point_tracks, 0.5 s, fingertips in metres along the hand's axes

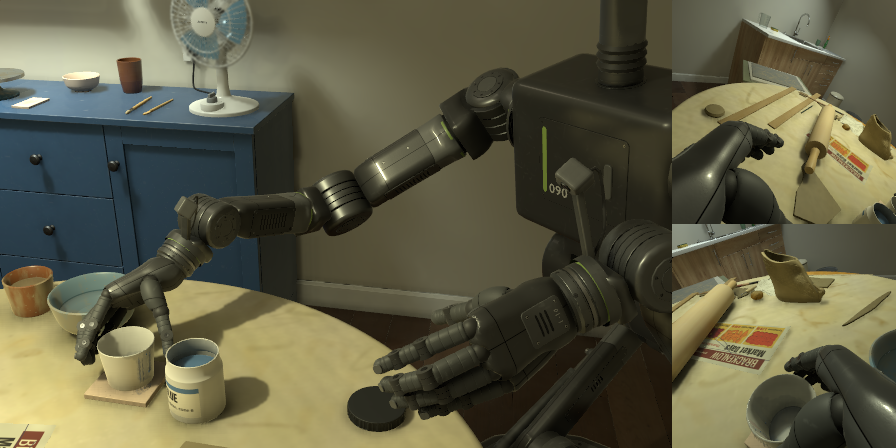R -279 169 928, 6 91 -41, -100 3 -7, 96, tips 15 -8 124, 21 106 124, 4 103 125, -12 102 122, -28 100 105. L 77 111 654, -75 29 60, 52 -30 80, 96, tips 15 12 123, 21 -106 124, 4 -106 125, -13 -107 122, -28 -104 102. Camera 586, 0 -91 -41
0: (131.6, 265.9, 0.978)
1: (170.2, 347.6, 0.933)
2: (81.8, 351.8, 0.924)
3 thumb: (0.015, -0.008, 0.124)
4 index: (0.021, 0.106, 0.124)
5 middle: (0.004, 0.103, 0.125)
6 ring: (-0.012, 0.102, 0.122)
7 little: (-0.028, 0.100, 0.105)
10: (533.4, 313.5, 0.582)
11: (440.9, 316.0, 0.700)
12: (388.1, 370.0, 0.607)
13 thumb: (0.015, 0.012, 0.123)
14 index: (0.021, -0.106, 0.124)
15 middle: (0.004, -0.106, 0.125)
16 ring: (-0.013, -0.107, 0.122)
17 little: (-0.028, -0.104, 0.102)

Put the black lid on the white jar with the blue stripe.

0: (137.3, 222.0, 0.988)
1: (178.8, 300.8, 0.949)
2: (91.3, 305.4, 0.934)
3 thumb: (0.015, -0.009, 0.124)
4 index: (0.021, 0.103, 0.125)
6 ring: (-0.012, 0.103, 0.122)
7 little: (-0.028, 0.101, 0.104)
10: (533.5, 313.7, 0.582)
11: (440.9, 316.1, 0.700)
12: (388.2, 370.2, 0.607)
